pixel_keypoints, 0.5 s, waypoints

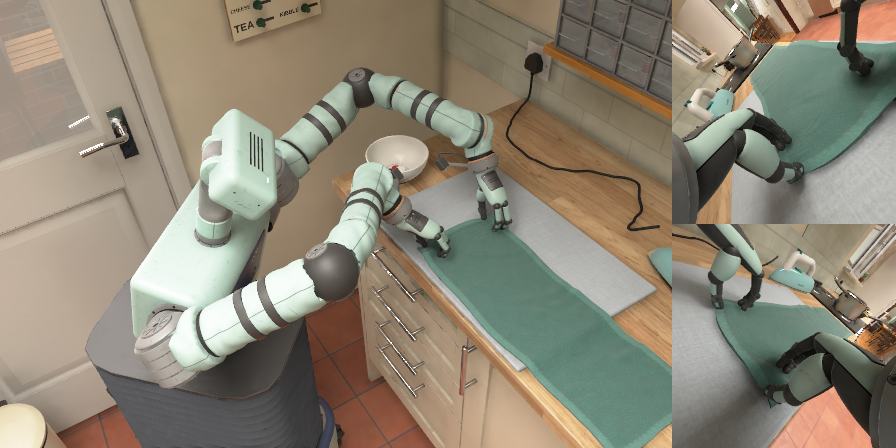R 202 48 1301, 27 58 77, 80 30 -52, 27, tips 13 19 104, 18 59 105, 4 60 105. L 333 -6 1341, 9 74 67, -48 -56 68, 29, tips 12 -18 104, 18 -59 105, 3 -59 105. Camera 960, -10 -73 -68

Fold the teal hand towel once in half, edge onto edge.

R588483499590531496605539502t499507500i500492500m500493500 L659432499649492495660505503t500493500i500509500m500507500
